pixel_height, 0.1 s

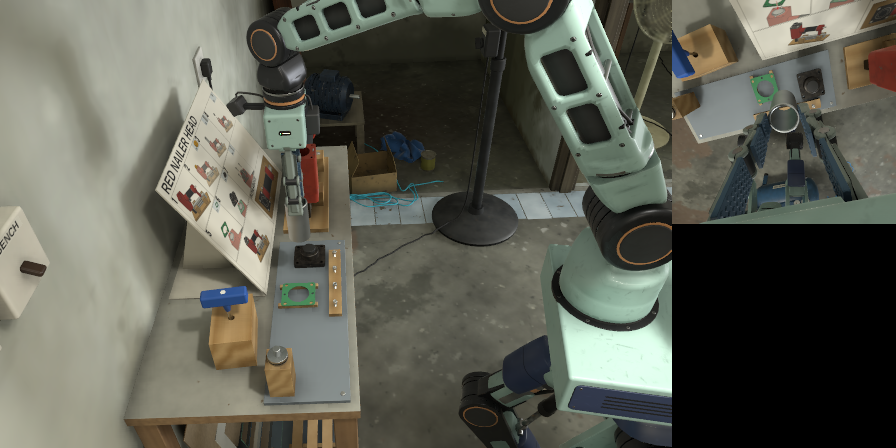R -95 566 763, 0 100 0, -1 0 100, 39. Base. Camera 783, -3 64 77, 100 4 0

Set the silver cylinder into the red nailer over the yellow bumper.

R294167247501500500481 B500500500
